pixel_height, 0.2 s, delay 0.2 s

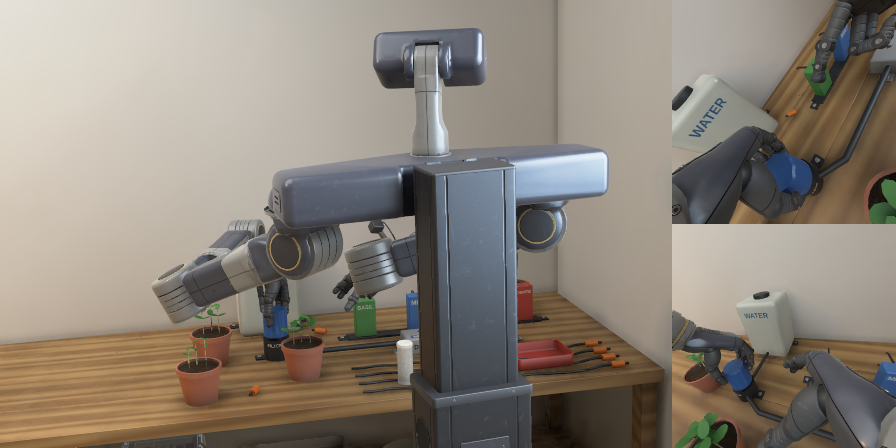R -13 615 2023, -71 70 -12, -17 0 98, 96, tips 15 -12 123, 23 106 124, 6 106 125, -9 40 66, -21 39 59. L -170 660 2051, -3 100 -8, -32 -9 -94, 49, tips 14 -14 124, 21 -78 125, 3 -77 125, -13 -70 121, -27 -72 110. Base. Camera 754, -1 21 98, 100 5 0

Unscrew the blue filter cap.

R343298139t500500500i500500500l500500500 L275316094500410500484t503475495i499515498m500508499r500500500l500500500 B500500500
